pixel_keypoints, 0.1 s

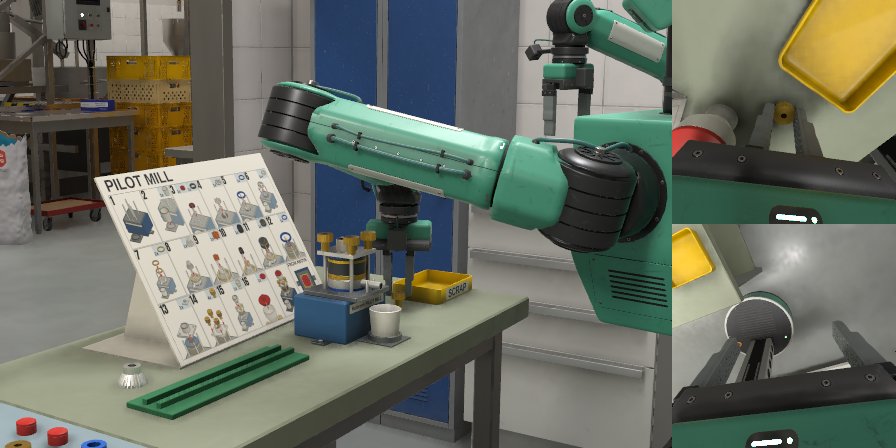R 441 -184 1856, 0 99 17, 69 -12 71, 110. L 111 114 1720, 0 99 17, 99 2 -16, 24. Camera 440, 0 -99 -17

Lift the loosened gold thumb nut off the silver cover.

R730260500 L561497500576597499545595500
